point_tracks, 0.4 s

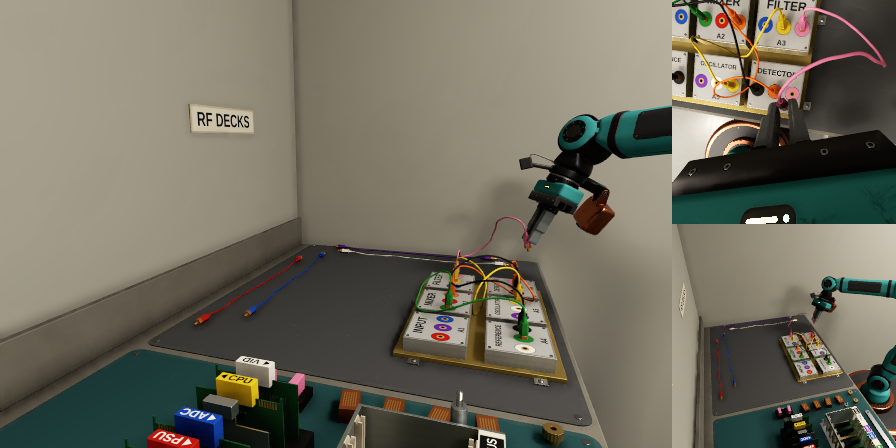R 415 27 912, -43 89 16, -1 -19 98, 12. Base. Camera 342, -1 -98 -19
0: (559.6, 184.9, 0.893)
1: (533.9, 237.6, 0.896)
2: (526.9, 234.2, 0.928)
base: (0.000, 0.000, 0.000)

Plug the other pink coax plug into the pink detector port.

0: (557.8, 214.7, 0.916)
1: (522.3, 259.2, 0.923)
2: (518.2, 256.8, 0.943)
